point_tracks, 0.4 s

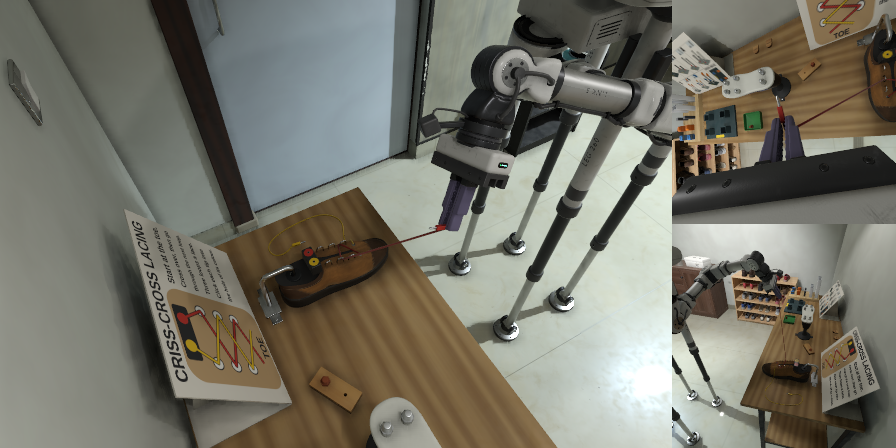R 174 -4 695, -23 92 33, -48 -40 78, 6. Camera 1734, -6 -62 -78
0: (475.5, 143.7, 0.655)
1: (455.0, 223.5, 0.685)
2: (443.6, 216.8, 0.705)

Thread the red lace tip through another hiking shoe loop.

0: (448.6, 156.7, 0.709)
1: (428.3, 228.9, 0.743)
2: (423.6, 224.0, 0.761)
